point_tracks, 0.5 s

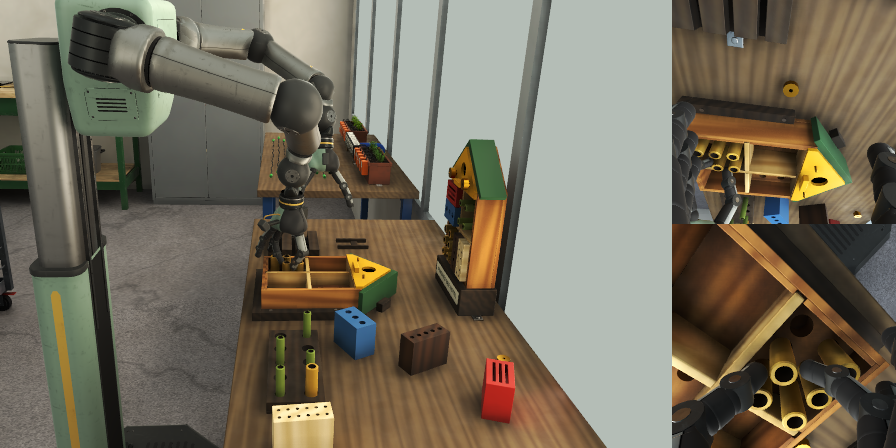R -122 92 1441, -10 92 38, -77 -31 55, 24, tips 0 -22 145, 23 79 144, 0 20 146, -23 80 144. L -35 -61 1603, 1 100 3, 99 -1 16, 126, tips 0 75 145, 23 -74 147, 0 -74 147, -23 -74 147. Base. Camera 659, 4 -94 -33
0: (289.3, 215.3, 1.395)
1: (292.5, 262.8, 1.429)
2: (279.7, 256.7, 1.453)
3: (0.000, -0.022, 0.145)
4: (0.023, 0.079, 0.144)
5: (0.000, 0.020, 0.146)
6: (-0.023, 0.080, 0.144)
10: (322.0, 157.7, 1.599)
11: (348.2, 200.8, 1.614)
12: (296.2, 201.2, 1.591)
13: (0.000, 0.075, 0.145)
14: (0.023, -0.074, 0.147)
15: (0.000, -0.074, 0.147)
16: (-0.023, -0.074, 0.147)
base: (0.000, 0.000, 0.000)

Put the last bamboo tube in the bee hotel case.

0: (292.9, 208.3, 1.322)
1: (296.9, 258.8, 1.354)
2: (282.1, 251.9, 1.381)
3: (0.000, -0.024, 0.145)
4: (0.023, 0.101, 0.130)
5: (0.000, 0.022, 0.146)
6: (-0.023, 0.100, 0.131)
10: (321.9, 157.7, 1.599)
11: (348.1, 200.7, 1.614)
12: (296.1, 201.1, 1.591)
13: (0.000, 0.076, 0.145)
14: (0.023, -0.073, 0.147)
